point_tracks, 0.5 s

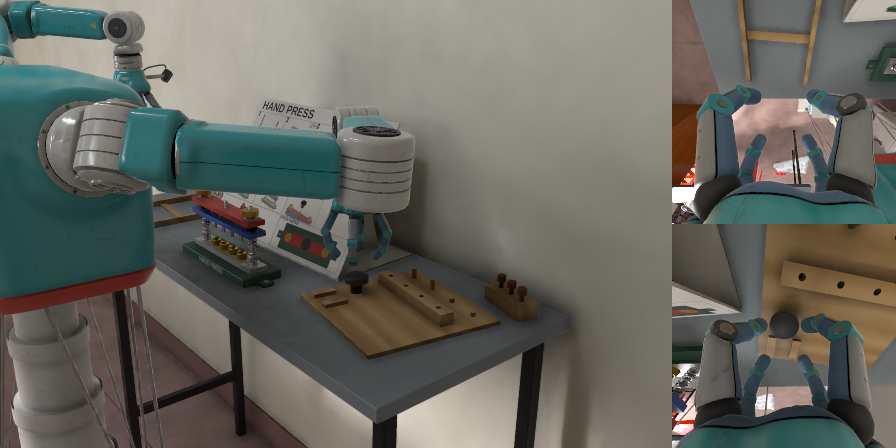R 34 48 1180, 1 95 33, -15 32 -93, 52, tips 0 -33 123, 33 0 123, 0 33 123, -33 0 123. L -446 -214 1536, 1 95 32, 99 3 -12, 67, tips 0 40 123, 40 0 123, 0 -40 123, -41 0 123. Base. Camera 506, -1 -95 -32
0: (355.3, 183.0, 1.141)
1: (357.5, 243.5, 1.214)
2: (352.4, 258.8, 1.147)
3: (0.000, -0.033, 0.123)
4: (0.033, 0.000, 0.123)
5: (0.000, 0.033, 0.123)
6: (-0.033, 0.000, 0.123)
10: (128.0, 71.1, 1.498)
11: (152.6, 126.5, 1.531)
12: (114.9, 126.0, 1.541)
13: (0.000, 0.040, 0.123)
14: (0.040, 0.000, 0.123)
15: (0.000, -0.040, 0.123)
16: (-0.041, 0.000, 0.123)
base: (0.000, 0.000, 0.000)

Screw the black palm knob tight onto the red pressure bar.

0: (356.0, 188.8, 1.144)
1: (357.7, 248.9, 1.217)
2: (353.3, 264.4, 1.149)
10: (128.0, 71.2, 1.498)
11: (152.5, 126.5, 1.531)
12: (114.9, 126.0, 1.541)
14: (0.041, 0.000, 0.123)
